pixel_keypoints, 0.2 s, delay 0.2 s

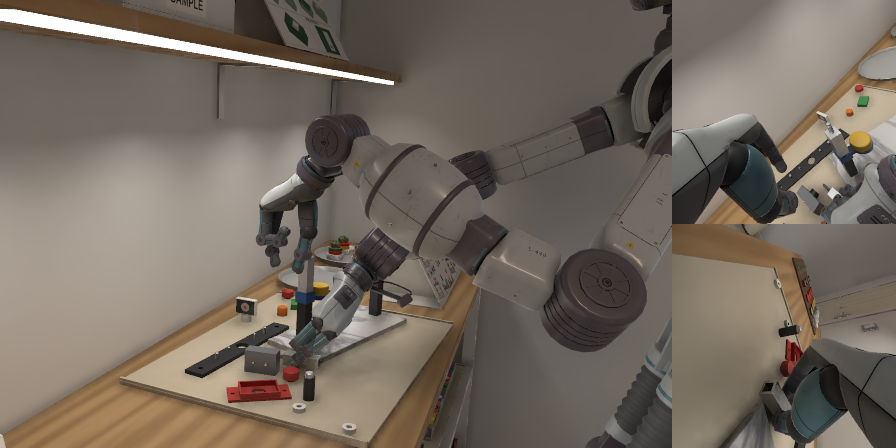R -69 246 1208, -63 70 32, -29 17 -94, 6, tips 21 39 153, 24 75 155, 9 54 90. L -89 63 1138, -6 98 18, 80 15 -57, 17, tips 22 -32 153, 23 -85 155, 8 -55 92. Base. Camera 1327, 5 -98 -19

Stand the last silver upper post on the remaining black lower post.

R504608495465668493461674498t503521493i504481493m500500494 L452452500456553501443548499t500501500i500499500m500500500 B500500500
